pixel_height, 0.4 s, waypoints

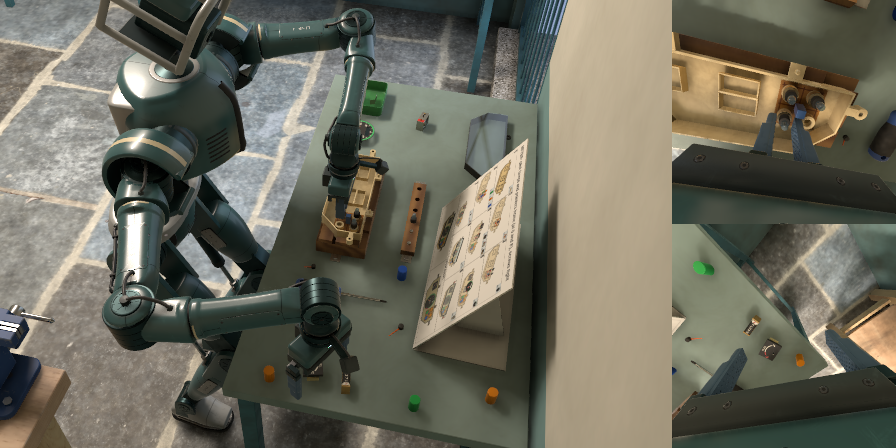R 0 1111 664, 0 100 1, -66 1 -75, 110. L 46 1192 1140, 0 100 -1, -21 -1 -98, 22. Base. Camera 1256, 2 74 68, 100 -3 0

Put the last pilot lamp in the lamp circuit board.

R318369144 L345198095501500500506 B500500500
